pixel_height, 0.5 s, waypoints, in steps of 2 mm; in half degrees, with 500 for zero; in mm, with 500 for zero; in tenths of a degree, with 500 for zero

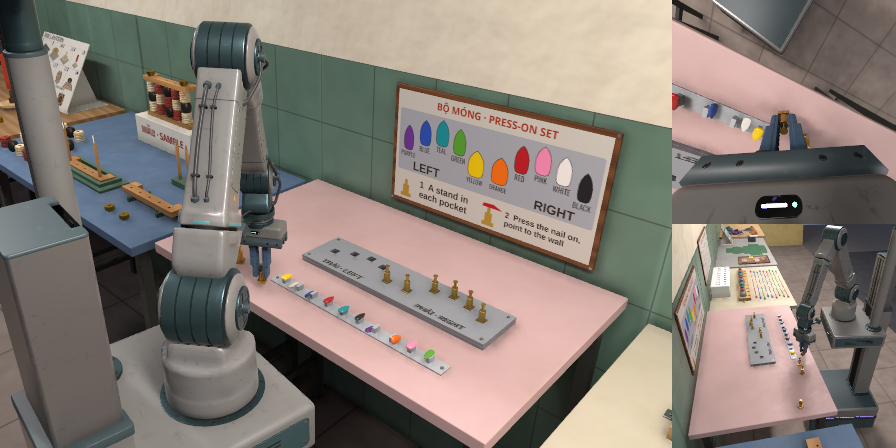R -160 717 1191, 0 100 0, -98 0 22, 12. Base. Camera 1581, 0 45 89, 100 -1 0

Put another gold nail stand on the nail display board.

R306250451500522500488 B500500500
